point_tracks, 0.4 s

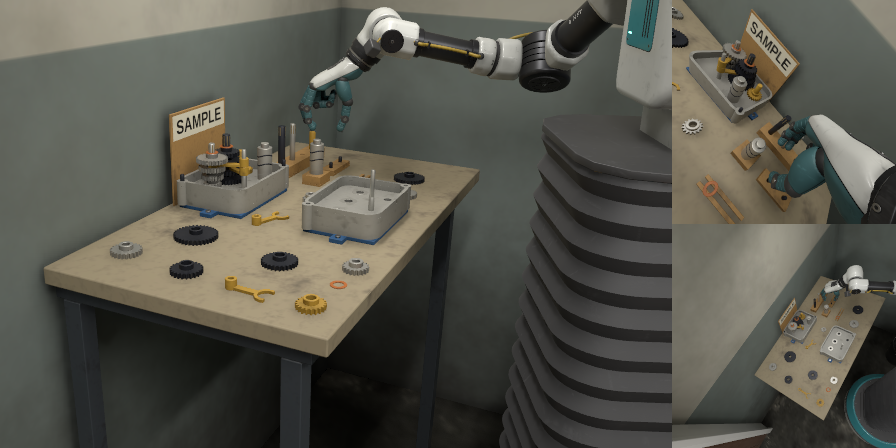R -19 -204 1490, -5 93 36, -99 -8 7, 41, tips 15 19 124, 24 75 126, 7 76 125, -10 40 66, -21 39 60. Base. Camera 1261, 4 -93 -36
0: (328.5, 63.8, 1.448)
1: (340.6, 124.2, 1.488)
2: (310.7, 122.1, 1.492)
3: (0.015, 0.019, 0.124)
4: (0.024, 0.075, 0.126)
5: (0.007, 0.076, 0.125)
6: (-0.010, 0.040, 0.066)
7: (-0.021, 0.039, 0.060)
base: (0.000, 0.000, 0.000)

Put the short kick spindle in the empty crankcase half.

0: (316.6, 62.3, 1.545)
1: (328.7, 119.2, 1.583)
2: (301.2, 116.9, 1.593)
3: (0.016, 0.020, 0.124)
4: (0.023, 0.075, 0.125)
5: (0.007, 0.076, 0.126)
6: (-0.010, 0.041, 0.065)
7: (-0.021, 0.039, 0.059)
